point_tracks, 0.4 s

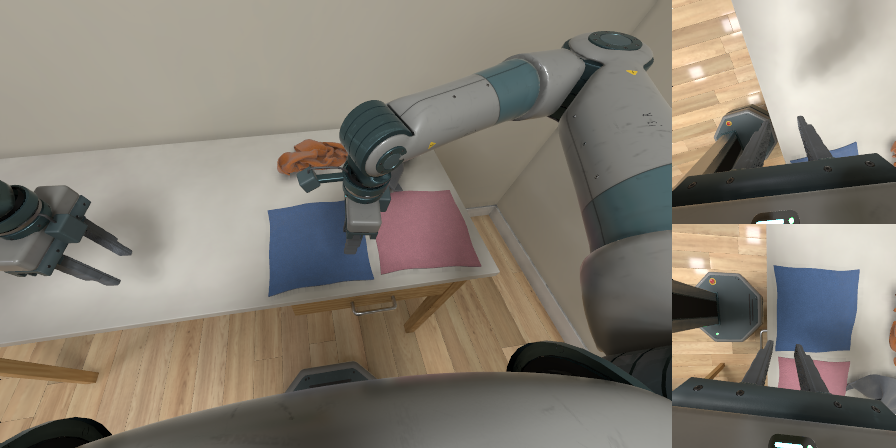R 29 30 544, -7 51 85, -2 -86 51, 40. L -424 80 508, 3 51 86, -3 -86 51, 50. Base. Head -8 55. Camera 1489, 0 -57 -82
0: (357.5, 203.9, 0.441)
1: (349.7, 250.5, 0.529)
2: (348.2, 225.0, 0.559)
10: (56.5, 235.1, 0.405)
11: (122.0, 248.1, 0.526)
12: (107.4, 282.1, 0.490)
base: (0.000, 0.000, 0.000)
head: (-0.141, 0.960)

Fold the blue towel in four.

0: (357.2, 178.6, 0.497)
1: (351.7, 225.5, 0.582)
2: (349.2, 203.7, 0.614)
10: (124.8, 202.1, 0.454)
11: (168.6, 224.0, 0.572)
12: (160.5, 248.7, 0.540)
